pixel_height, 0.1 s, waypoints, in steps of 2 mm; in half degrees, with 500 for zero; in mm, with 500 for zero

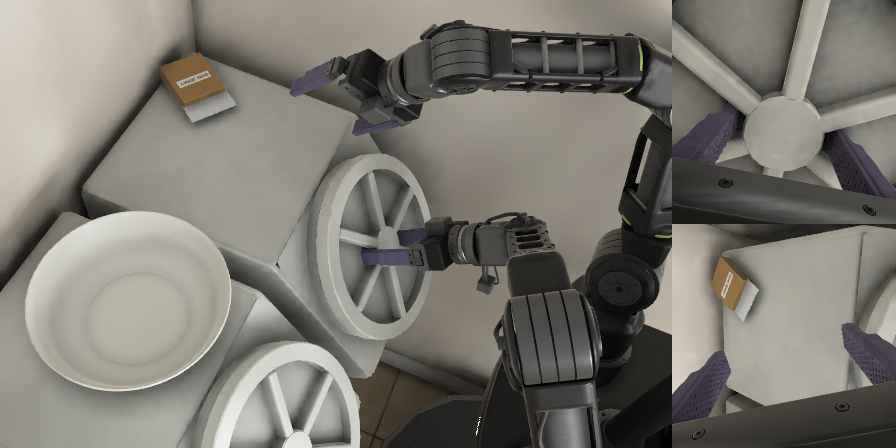R 67 799 716, -53 77 35, 81 58 -6, 110. L 184 1065 640, -73 62 30, -61 -40 -68, 85. Camera 2043, 8 84 54, 100 -9 0

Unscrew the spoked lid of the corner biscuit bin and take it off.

R330107622 L383246489501499500485
